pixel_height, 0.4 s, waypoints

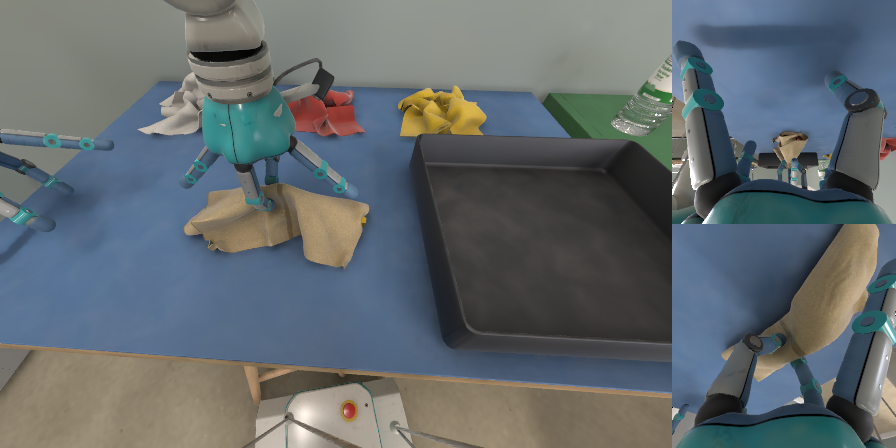R -80 223 220, 1 100 -1, -9 -1 -100, 1, tips 0 -6 122, 99 0 106, 0 9 123, -99 0 105. L -352 233 217, 46 89 -3, -58 32 75, 109, tips 0 61 123, 93 0 112, 0 -61 123, -95 0 109. Base. Head -9 52. Camera 278, 0 79 62, 100 0 0

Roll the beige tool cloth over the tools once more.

R272203040500500500499t500505497i501500498m500493496r500500500 L052202045500500500501t500500500i503500497m500500500r499500500 B500500500
